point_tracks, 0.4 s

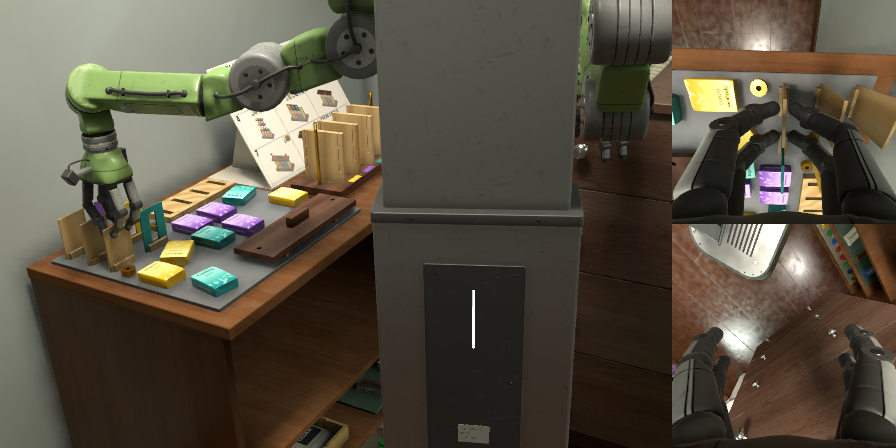R 484 -155 1548, 6 91 40, -32 -37 87, 126, tips 18 -74 147, 18 74 147, -18 74 147, -18 -74 147. L -402 3 1482, 6 91 41, -84 -17 51, 8, tips 18 12 147, 18 -12 147, -18 -12 147, -18 12 147. Base. Camera 672, -7 -91 -41
0: (593.1, 79.7, 1.500)
1: (612.8, 152.7, 1.485)
2: (567.1, 131.4, 1.612)
3: (0.018, -0.074, 0.147)
4: (0.018, 0.074, 0.147)
5: (-0.018, 0.074, 0.147)
6: (-0.018, -0.074, 0.147)
10: (103.3, 162.7, 1.433)
11: (109.6, 223.2, 1.489)
12: (120.4, 225.8, 1.475)
13: (0.018, 0.012, 0.147)
14: (0.018, -0.012, 0.147)
15: (-0.018, -0.012, 0.147)
16: (-0.018, 0.012, 0.147)
base: (0.000, 0.000, 0.000)

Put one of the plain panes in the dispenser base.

0: (593.2, 79.7, 1.500)
1: (612.9, 152.7, 1.485)
2: (567.2, 131.4, 1.612)
10: (103.3, 162.7, 1.433)
11: (111.1, 223.6, 1.487)
12: (118.9, 225.5, 1.477)
13: (0.018, 0.005, 0.147)
14: (0.018, -0.004, 0.145)
15: (-0.018, -0.004, 0.145)
16: (-0.018, 0.004, 0.145)
